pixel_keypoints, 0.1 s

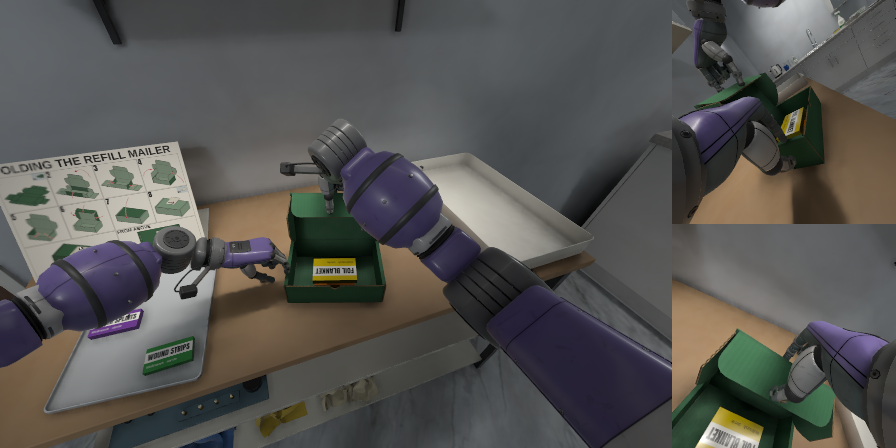R -14 -56 615, 0 68 73, 0 -73 68, 29, tips 15 17 124, 15 78 126, 7 43 74, -10 40 66. L -136 118 622, 38 58 72, -86 51 3, 14, tips 15 -26 124, 15 -67 125, 6 -43 74, -10 -40 66. Base. Head 0 42. Camera 580, 0 -74 -67

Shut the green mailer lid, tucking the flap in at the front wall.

R491410445492483475492453472t499499500m500500500r500501500 L411540514438583511445576513t500500500i502512496m500500500r500500500 B500500500
